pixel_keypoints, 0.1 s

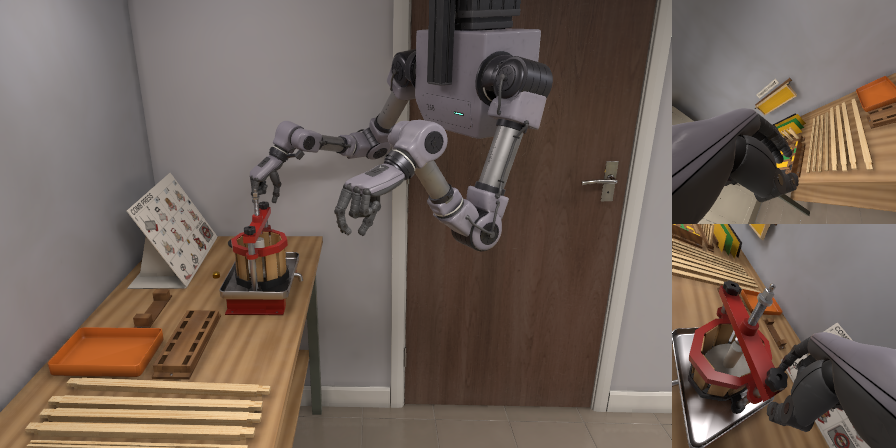R -219 -73 1769, 3 93 37, -86 21 -47, 26, tips 16 21 124, 24 82 126, 5 43 74, -11 40 66, -27 37 60. L 36 7 1107, -21 96 17, 87 10 49, 22, tips 15 -28 124, 22 -66 126, 5 -65 125, -11 -40 66, -27 -37 60. Base. Camera 815, -3 -93 -36

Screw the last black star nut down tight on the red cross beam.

R419409505427462504417465507t499499500i499488499m500500500l500500500 L530415501525506500509502503t500500500i500499500m500500500r500500500l500500500 B500500500
